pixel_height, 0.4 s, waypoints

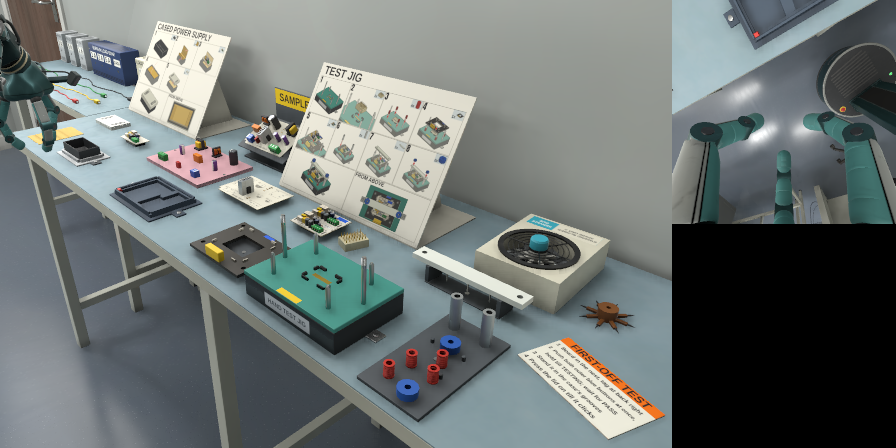R -608 402 1143, 0 100 0, -23 0 -97, 53, tips 0 -36 152, 30 17 152, -30 17 152. Base. Camera 567, 0 46 89, 100 1 0

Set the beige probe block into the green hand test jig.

R039140165500500500500t500500499i500500500m500500500 B522498400
